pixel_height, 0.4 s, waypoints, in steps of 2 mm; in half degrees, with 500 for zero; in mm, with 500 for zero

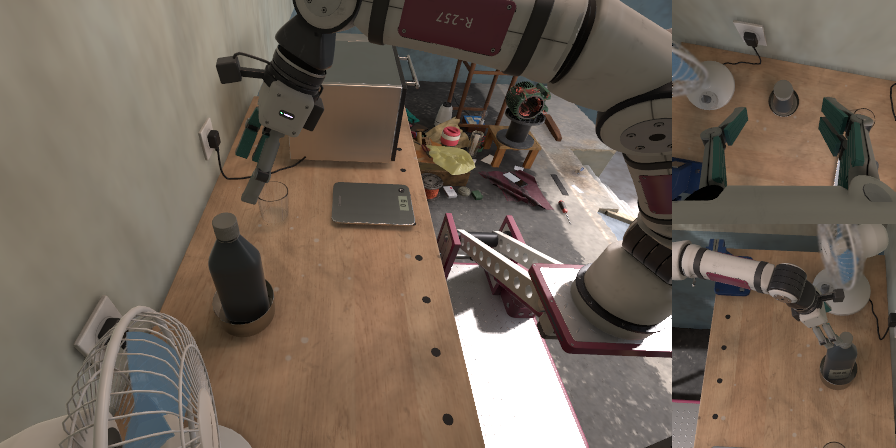R -112 306 414, -45 89 -7, -15 0 99, 90. Camera 1538, 2 70 71, 100 -3 0

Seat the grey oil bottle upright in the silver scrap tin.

done
